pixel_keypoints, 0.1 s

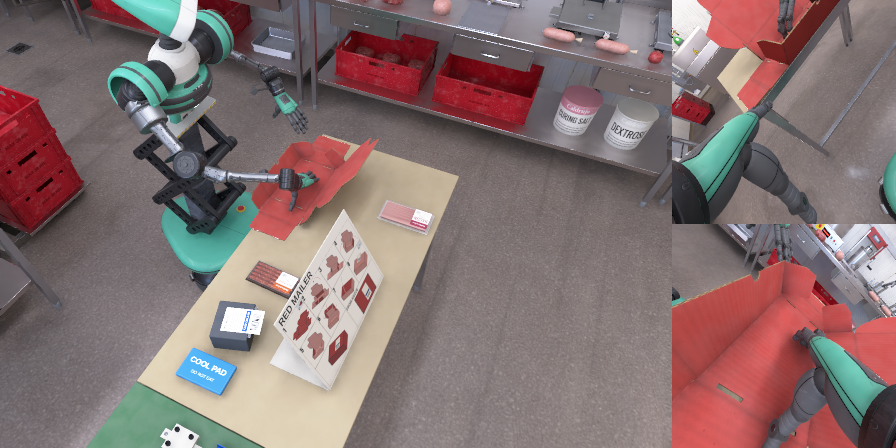R -140 -107 1817, 0 63 78, 37 -72 58, 96, tips 11 -37 105, 21 129 106, 1 131 107, -13 131 104, -31 124 85. L -215 -432 2083, 0 64 77, -68 -57 47, 96, tips 22 31 114, 27 -145 96, 4 -154 101, -18 -145 98, -38 -123 85. Base. Camera 2119, 1 -64 -77

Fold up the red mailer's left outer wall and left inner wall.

R456425511450474510463443510t503510508i500500500m504482508r500499499l500501499 L444316503438341503454360503t500501500i500499499 B500500500
